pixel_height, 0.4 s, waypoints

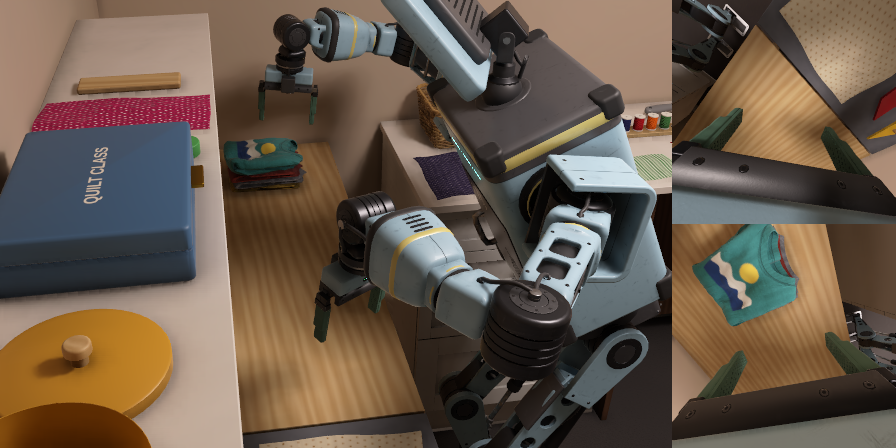R -124 764 1778, -9 100 -1, 100 9 -1, 110. L 16 803 1033, -13 99 10, -74 -3 -67, 110. Base. Camera 990, 0 52 86, 100 1 0

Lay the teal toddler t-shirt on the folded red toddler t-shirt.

R304117236499510498500 L359311199499497498500 B500500500
